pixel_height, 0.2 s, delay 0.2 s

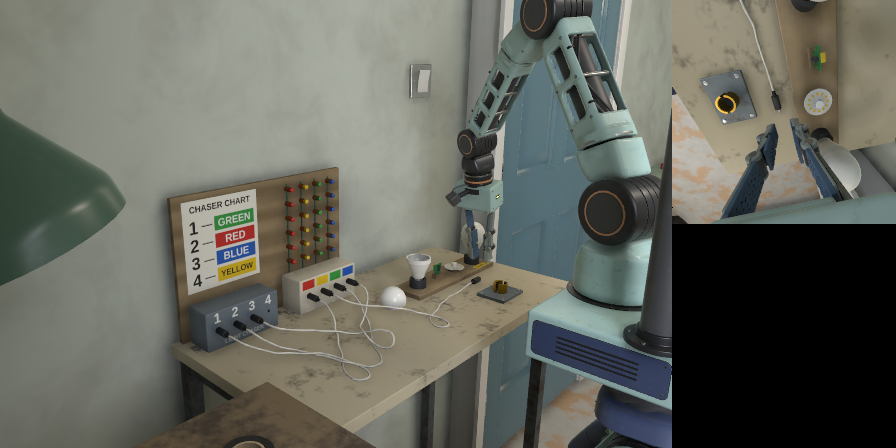R 350 448 1324, 12 98 14, -74 0 68, 24. Base. Camera 523, 0 27 96, 100 1 0

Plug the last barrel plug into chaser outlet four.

R481251073501500500500 B500500500
